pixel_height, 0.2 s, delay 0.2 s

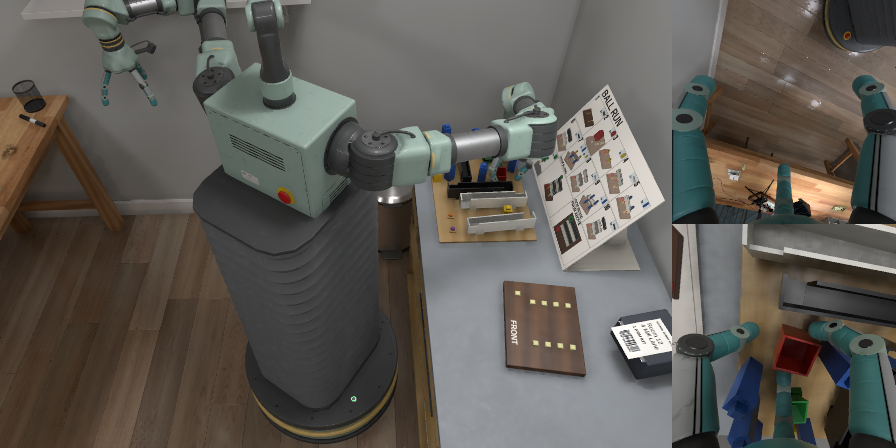R 410 1130 1105, -3 98 -17, -93 4 37, 59, tips 0 -38 146, 33 19 147, -33 19 147. L -642 891 1269, 0 100 0, 81 0 -58, 142, tips 0 82 147, 71 -41 147, -71 -41 147. Base. Camera 1170, -5 77 64, 100 7 0

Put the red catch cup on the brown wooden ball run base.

R503173041500500500490t500504501i495498500m504498500 L133092279500500500500
